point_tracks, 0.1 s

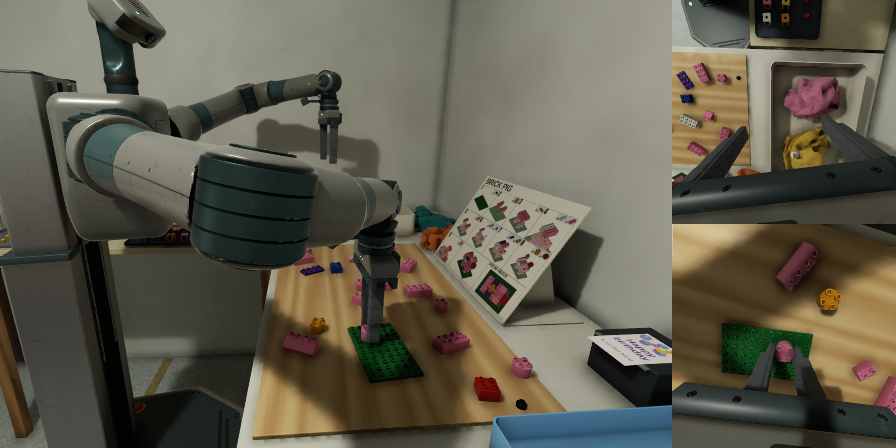R 66 206 703, -2 96 28, -19 -28 94, 30. L -29 -239 1314, -2 96 28, -27 -27 92, 128. Base. Camera 429, 2 -96 -28
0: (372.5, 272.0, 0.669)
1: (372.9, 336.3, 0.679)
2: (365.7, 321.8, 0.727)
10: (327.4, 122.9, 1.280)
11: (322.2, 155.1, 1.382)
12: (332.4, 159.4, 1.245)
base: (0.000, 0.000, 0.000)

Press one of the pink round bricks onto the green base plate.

0: (371.8, 272.0, 0.669)
1: (371.5, 334.4, 0.685)
2: (366.1, 323.5, 0.721)
10: (327.6, 122.9, 1.280)
11: (322.4, 155.1, 1.382)
12: (332.5, 159.4, 1.245)
